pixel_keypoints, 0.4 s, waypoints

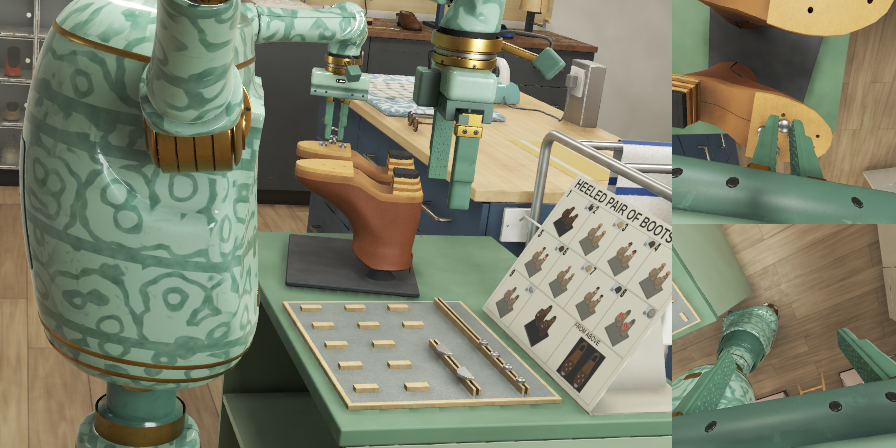R 115 -44 1152, -10 95 28, 8 29 -95, 110. L -4 -178 2191, -12 95 28, -99 -11 -5, 13. Base. Camera 702, 10 -95 -28

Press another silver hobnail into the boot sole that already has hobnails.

R626262500 L504284501493373501503375501 B500500500
